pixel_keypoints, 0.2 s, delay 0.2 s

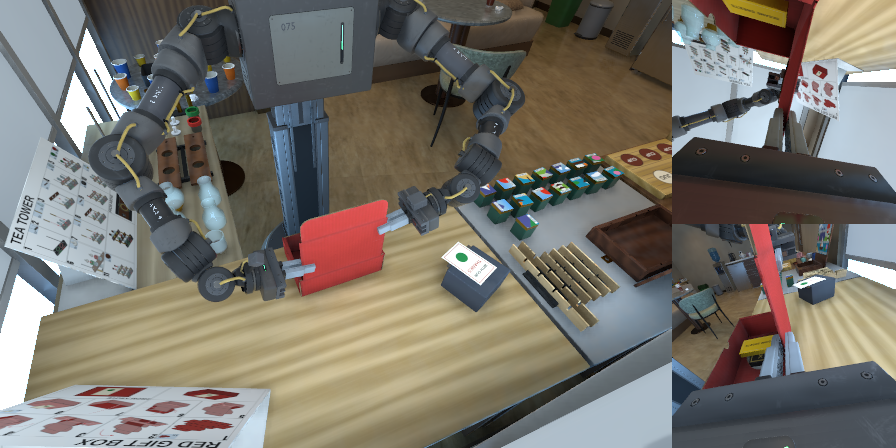R -64 98 803, 90 -13 41, 39 69 -62, 6. L 106 6 800, -91 41 -8, 37 69 -62, 5. Base. Camera 787, 1 -67 -74

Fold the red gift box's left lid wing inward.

R413579495461551507469578484 L588472503545508505541500499 B500500500
